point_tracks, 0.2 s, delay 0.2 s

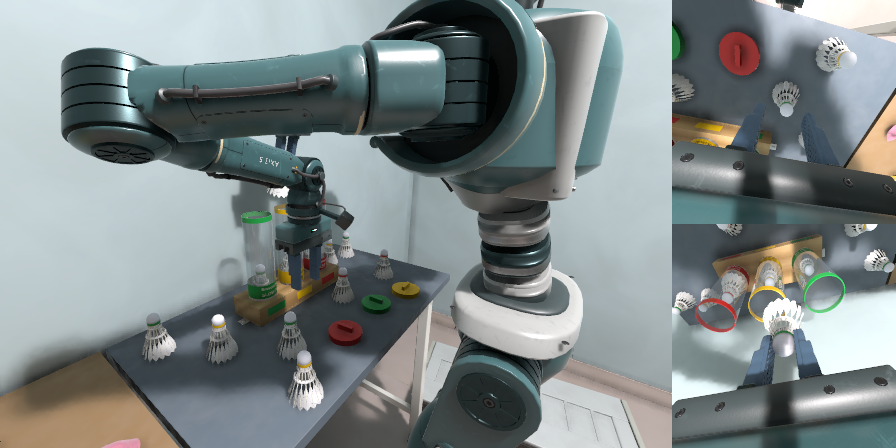R -130 -153 759, -22 87 44, -59 24 -78, 24. L -61 109 613, -1 96 29, -60 23 -76, 44. Base. Camera 461, 0 -96 -29
0: (290.4, 112.0, 0.707)
1: (288.9, 161.0, 0.776)
2: (276.2, 162.4, 0.742)
10: (303.5, 219.9, 0.578)
11: (293.5, 283.1, 0.589)
12: (315.0, 271.6, 0.638)
base: (0.000, 0.000, 0.000)

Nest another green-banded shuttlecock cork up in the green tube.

0: (265.6, 117.5, 0.656)
1: (265.2, 169.0, 0.725)
2: (251.4, 170.8, 0.694)
10: (300.9, 258.4, 0.507)
11: (289.4, 329.6, 0.517)
12: (314.0, 312.7, 0.566)
